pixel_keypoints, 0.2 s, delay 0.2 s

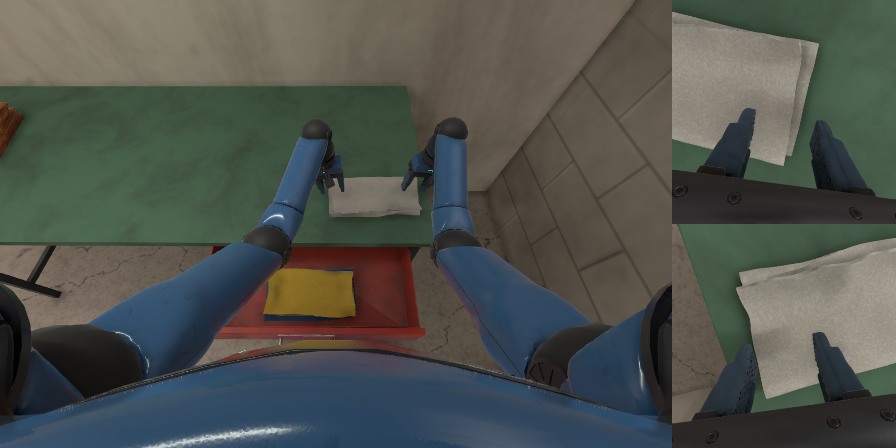R 251 -121 876, -18 49 85, -98 -7 -17, 54. L -12 -116 873, 17 49 86, -99 10 13, 54. Base. Head 0 60. Camera 1586, -1 -50 -87

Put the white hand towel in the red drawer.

R592405498586444498564441499 L486407500483447500506443500 B501500500
